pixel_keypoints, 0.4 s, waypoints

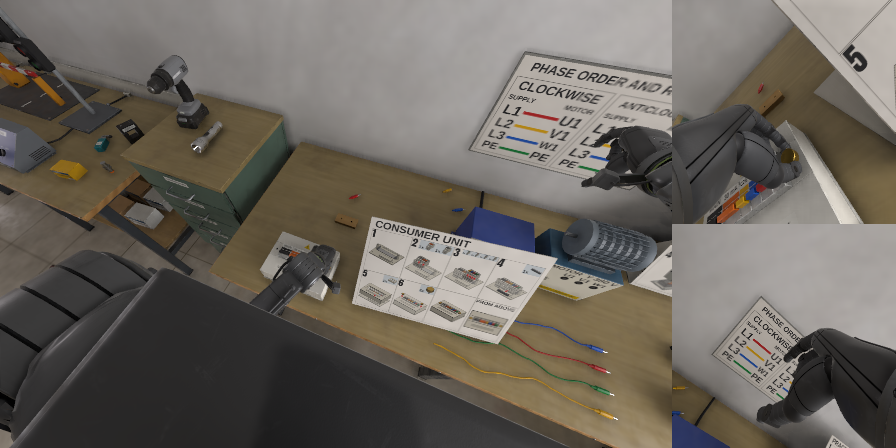R 454 -107 432, 17 10 98, 33 -94 4, 42, tips 13 2 104, 13 77 105, 5 37 63, -8 34 56, -18 33 50. L -24 126 740, 0 52 85, -38 79 -49, 8, tips 15 -25 104, 13 -53 106, 6 -38 58, -8 -35 52, -18 -34 47. Base. Head 22 58. Camera 1552, 0 -53 -85

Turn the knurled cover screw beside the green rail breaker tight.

R836359500751430500761385500t500501500m500500500r500500500l500500500 L490535499490565502492557496t498487497i503515495m500500499r500500499l500500500 B500500500 E499500
